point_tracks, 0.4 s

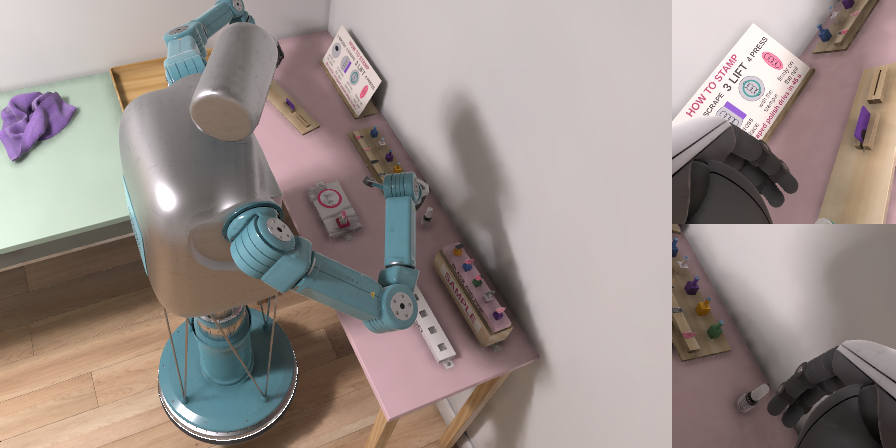R 186 -35 1579, -8 59 81, 66 -57 49, 36, tips 15 21 124, 24 72 126, 7 73 125. L -226 -517 1991, -6 60 80, -100 -2 -6, 35, tips 15 -22 125, 21 -72 126, 4 -71 125. Base. Camera 2213, 9 -59 -80
0: (416.1, 179.2, 1.482)
1: (400.5, 215.4, 1.565)
2: (413.7, 203.1, 1.592)
3: (0.015, 0.021, 0.124)
4: (0.024, 0.072, 0.126)
5: (0.007, 0.073, 0.125)
10: (264.2, 32.6, 1.895)
11: (256.8, 63.4, 1.990)
12: (273.8, 64.1, 1.993)
13: (0.015, -0.022, 0.125)
14: (0.021, -0.072, 0.126)
15: (0.004, -0.071, 0.125)
base: (0.000, 0.000, 0.000)

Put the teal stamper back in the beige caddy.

0: (416.1, 179.3, 1.482)
1: (400.6, 215.5, 1.565)
2: (413.8, 203.2, 1.592)
10: (264.0, 12.7, 1.838)
11: (256.6, 45.6, 1.932)
12: (273.9, 46.3, 1.935)
14: (0.021, -0.071, 0.126)
